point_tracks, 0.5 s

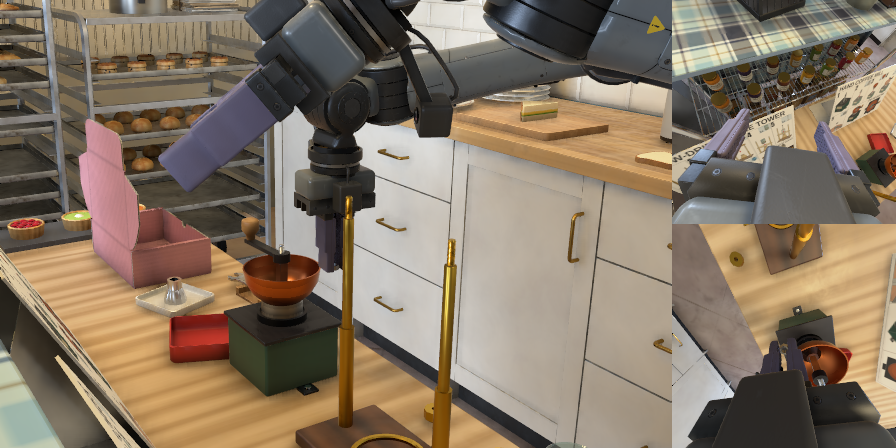R -3 47 1088, -1 95 31, -89 13 -43, 12. L -89 -53 551, -77 60 21, 2 -30 95, 94. Base. Camera 564, 1 -95 -31
0: (334.1, 171.0, 1.050)
1: (343.8, 257.0, 1.094)
2: (322.1, 260.5, 1.081)
10: (339.8, 27.9, 0.526)
11: (215.5, 127.7, 0.606)
12: (185.7, 164.1, 0.497)
base: (0.000, 0.000, 0.000)

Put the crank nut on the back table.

0: (362.0, 198.7, 1.079)
1: (366.9, 284.1, 1.114)
2: (352.5, 282.5, 1.118)
10: (339.6, 28.1, 0.526)
11: (215.3, 127.9, 0.605)
12: (185.4, 164.3, 0.497)
